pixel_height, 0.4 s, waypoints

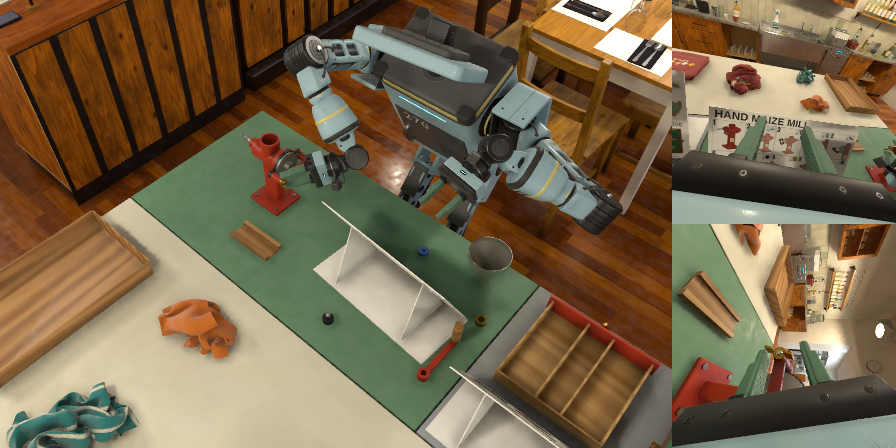R -141 1302 1264, -95 24 -21, -19 -96 -22, 44. L 230 1137 1014, -74 40 -55, -60 -1 80, 49. Base. Camera 1501, 0 76 65, 100 0 0

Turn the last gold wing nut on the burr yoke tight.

R285181193500500500501 L431206363 B500500500
